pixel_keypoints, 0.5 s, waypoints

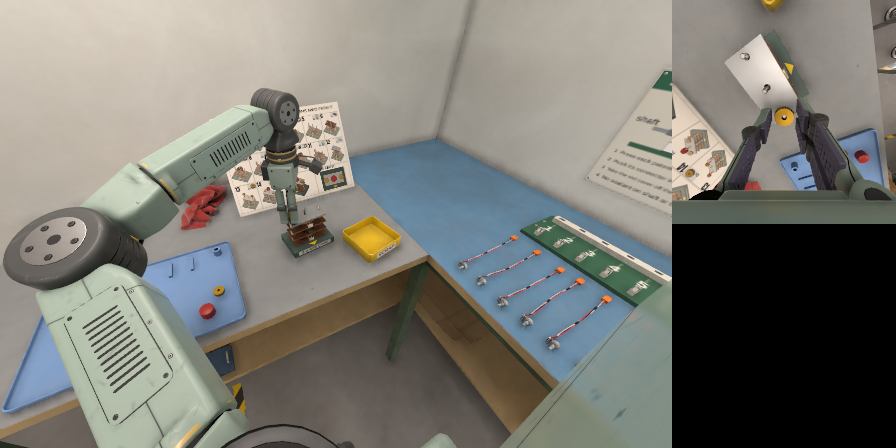R -116 -31 641, 0 76 65, 1 65 -76, 31. Base. Camera 1318, 0 -76 -65

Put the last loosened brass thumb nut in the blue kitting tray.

R447417499460478477448483522
